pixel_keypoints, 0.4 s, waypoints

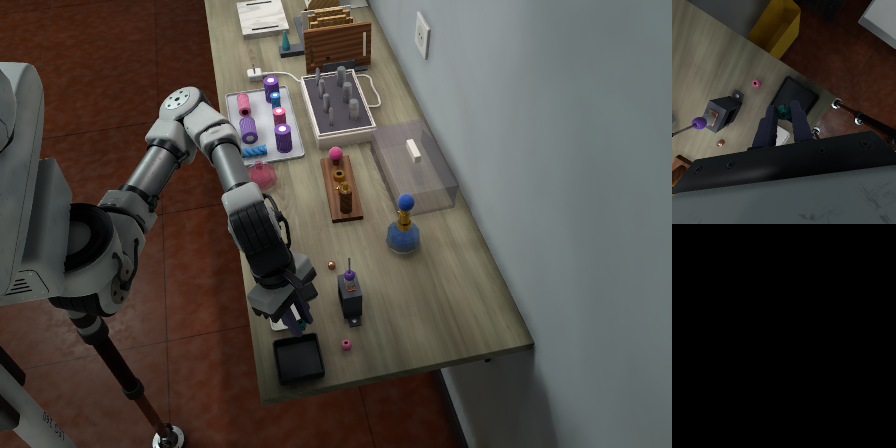R -60 169 1036, 27 73 63, -56 65 -52, 20. Camera 1020, -3 -65 -76

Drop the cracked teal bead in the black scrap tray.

R445609546470671535455688543
